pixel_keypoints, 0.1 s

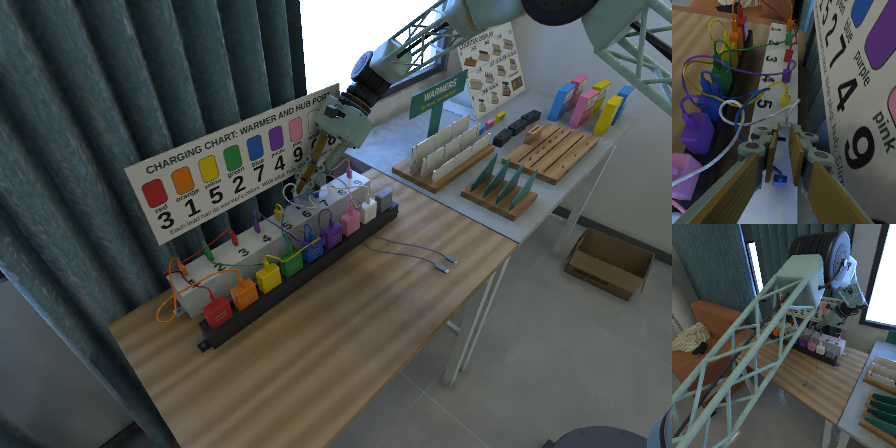R -85 -90 1022, -53 84 15, -66 -51 54, 16. Camera 744, -2 -75 -66

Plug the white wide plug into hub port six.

R490389500469450505465445496
